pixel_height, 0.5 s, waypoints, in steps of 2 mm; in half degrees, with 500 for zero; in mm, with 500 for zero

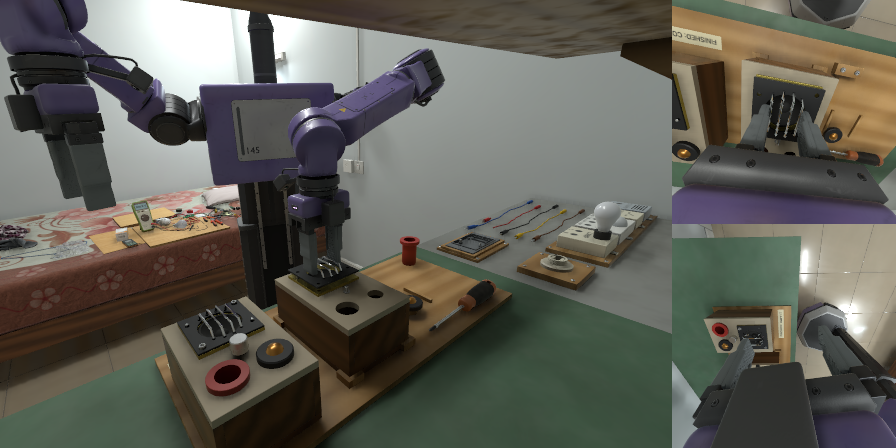R -315 87 414, 0 100 0, -75 0 66, 94. L -33 250 541, 0 100 -1, 77 1 63, 40. Camera 1184, -1 32 95, 100 4 0

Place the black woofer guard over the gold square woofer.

R085192548 L322266461501500499490
